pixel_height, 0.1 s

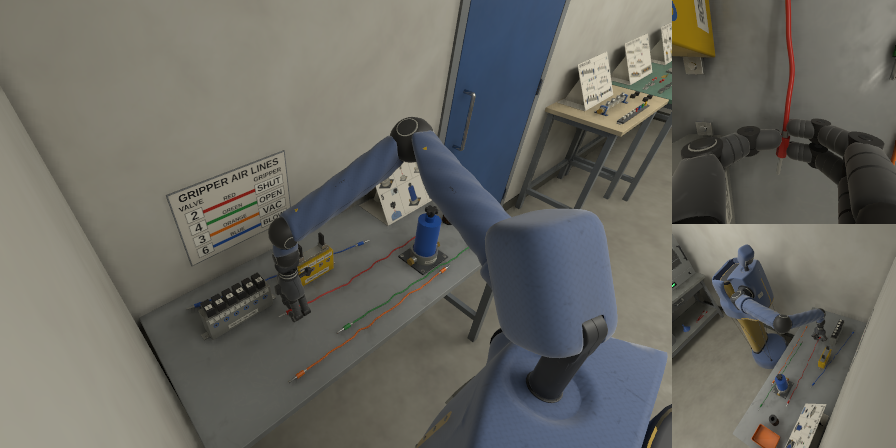R -158 1059 813, 0 100 0, 61 0 -79, 5, tips 0 -14 157, 15 12 159, -15 14 159. Base. Camera 1098, -1 64 77, 100 1 0

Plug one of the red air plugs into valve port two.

R287308068500528500495t500513492i500489494m500488494 B500500500
